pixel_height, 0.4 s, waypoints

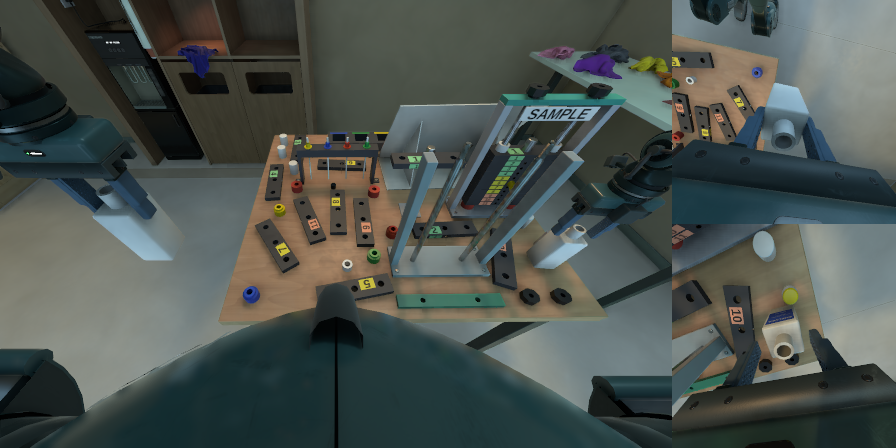R 552 418 331, -1 100 0, 99 1 -11, 68. L -300 238 228, 0 100 1, -100 0 1, 51. Base. Head 0 50. Camera 547, 0 77 64, 100 0 0

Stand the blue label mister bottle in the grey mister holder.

R567237103500500500500 L123208309499499500497 B500500500 E500500
